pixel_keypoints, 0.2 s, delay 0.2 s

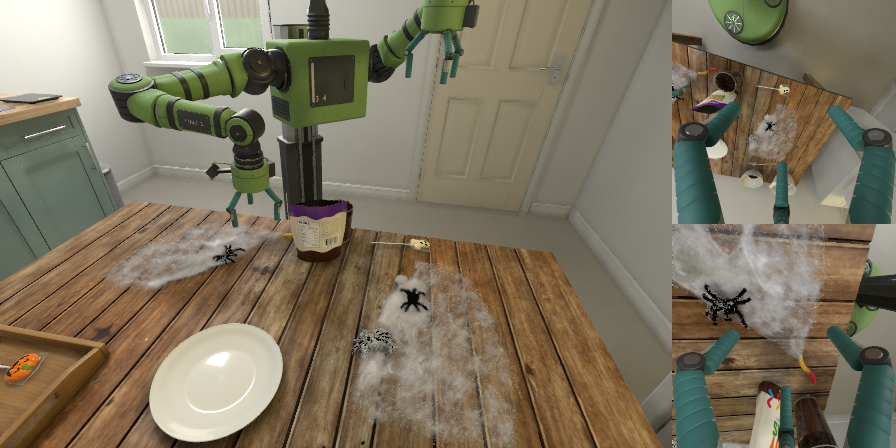R -204 -19 810, -7 79 61, -36 -59 73, 102. L 212 -312 698, 0 85 53, 84 -28 46, 102. Camera 1253, 0 -85 -53

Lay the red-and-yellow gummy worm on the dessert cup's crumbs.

R443429577464501589429478542 L606186500
